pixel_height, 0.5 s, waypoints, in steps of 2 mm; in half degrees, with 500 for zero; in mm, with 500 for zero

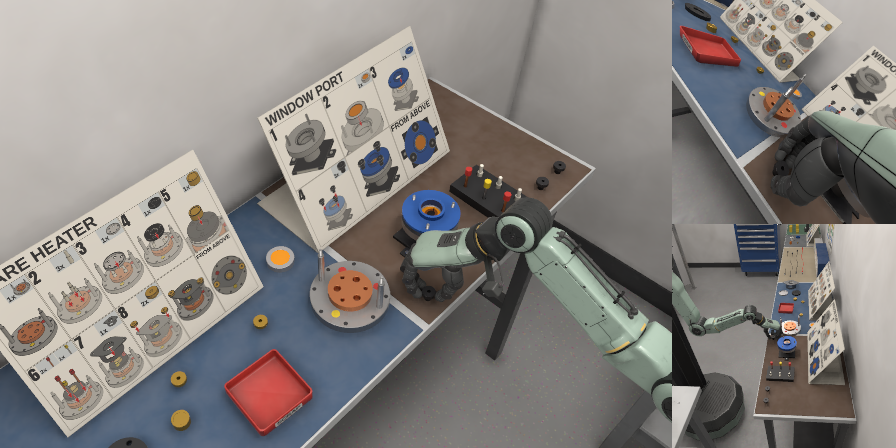R 172 992 681, 0 100 0, -90 0 43, 22, tips 19 36 148, 31 76 149, 8 76 149, -13 51 67. Camera 1899, 0 76 65, 100 0 0

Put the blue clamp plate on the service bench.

R429290453500500500514t500493500i500507500m500508500r500497512
